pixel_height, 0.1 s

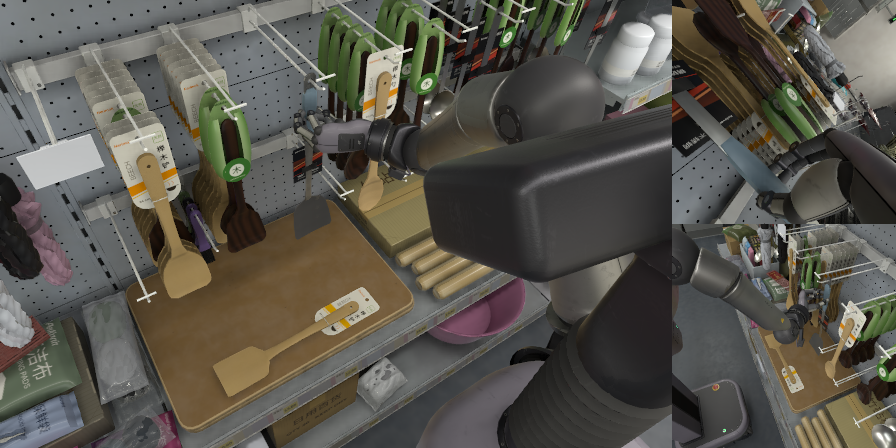R -30 499 657, -53 0 85, -85 0 -53, 15, tips 13 22 105, 20 50 106, 5 51 105, -8 36 47. Camera 1014, 2 76 65, 100 -2 0

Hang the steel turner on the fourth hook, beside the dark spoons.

R309115516500500500485t500506498i500497499m500498499r500500500
